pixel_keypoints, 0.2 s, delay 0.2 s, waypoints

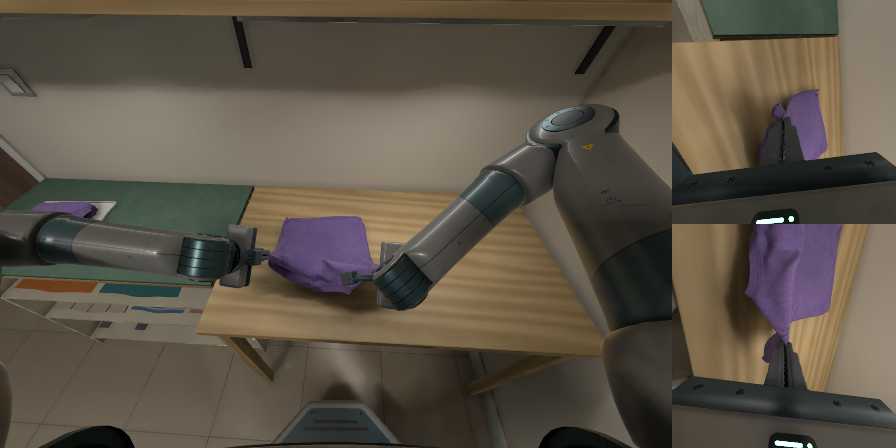R 125 118 647, 9 11 99, 11 -99 10, 3. L -198 83 679, 9 10 99, 12 -99 9, 4. Base. Head 0 48. Camera 697, 0 -67 -75

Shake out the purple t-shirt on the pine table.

R552572503546569503547561502 L408545502429535502427551502 B500500500 E500500
